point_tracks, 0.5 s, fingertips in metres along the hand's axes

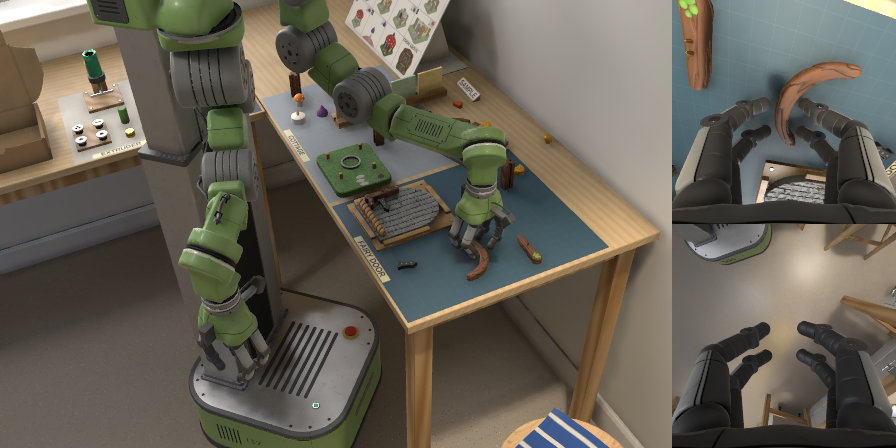R -165 233 1296, 7 74 67, 81 35 -47, 29, tips 18 -22 146, 18 23 147, -18 23 146, -18 -23 146. L 296 43 1622, 7 74 67, -81 43 -39, 31, tips 18 24 147, 18 -23 147, -18 -23 146, -18 23 146. Base. Camera 1915, -7 -74 -67
0: (225.0, 314.5, 1.216)
1: (226.0, 355.4, 1.308)
2: (248.0, 368.1, 1.284)
3 thumb: (0.018, -0.022, 0.146)
4 index: (0.018, 0.023, 0.147)
5 middle: (-0.018, 0.023, 0.146)
6 ring: (-0.018, -0.023, 0.146)
10: (478.9, 200.2, 1.542)
11: (466.6, 248.6, 1.613)
12: (484.4, 238.0, 1.632)
13 thumb: (0.018, 0.024, 0.147)
14 index: (0.018, -0.023, 0.147)
15 middle: (-0.018, -0.023, 0.146)
16 ring: (-0.018, 0.023, 0.146)
base: (0.000, 0.000, 0.000)

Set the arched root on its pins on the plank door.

0: (225.0, 314.5, 1.216)
1: (226.0, 355.4, 1.308)
2: (248.1, 368.1, 1.284)
4 index: (0.018, 0.023, 0.146)
5 middle: (-0.018, 0.022, 0.146)
10: (478.4, 202.0, 1.545)
11: (467.1, 249.7, 1.617)
12: (483.1, 240.3, 1.634)
13 thumb: (0.018, 0.018, 0.146)
14 index: (0.018, -0.018, 0.146)
15 middle: (-0.018, -0.019, 0.146)
16 ring: (-0.018, 0.018, 0.146)
